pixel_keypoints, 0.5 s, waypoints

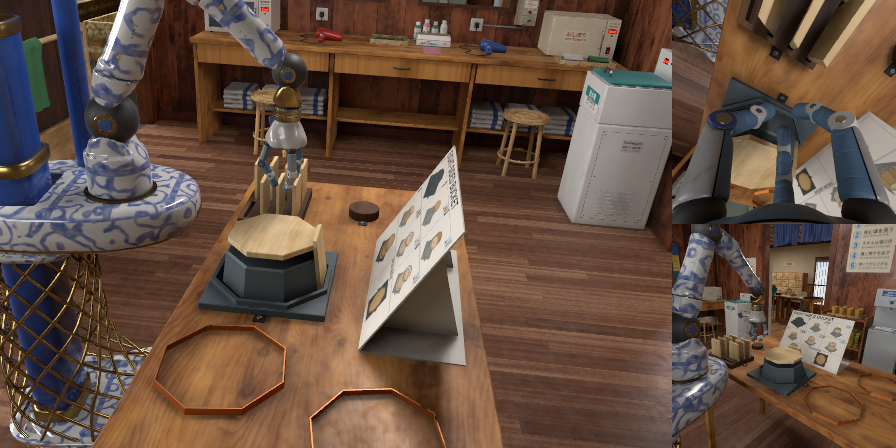R -119 -95 1337, -9 89 45, 99 13 -6, 24, tips 0 -20 146, 17 10 146, -17 10 146. Base. Camera 684, 5 -89 -45

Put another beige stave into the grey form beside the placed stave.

R430343578420412576440415575t500500500i500500500m501500500 B500500500
